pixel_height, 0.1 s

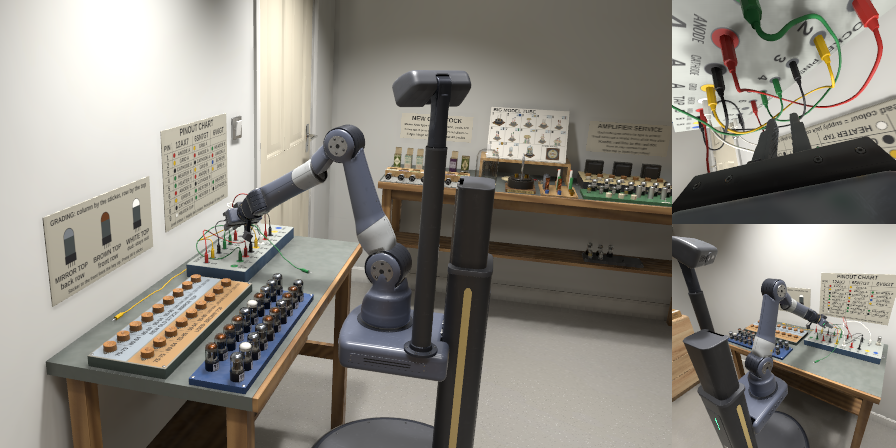R -327 632 1990, -51 57 65, -80 -5 -59, 19. Base. Camera 767, 1 29 96, 100 -3 0

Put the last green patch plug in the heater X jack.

R235215178498499497500
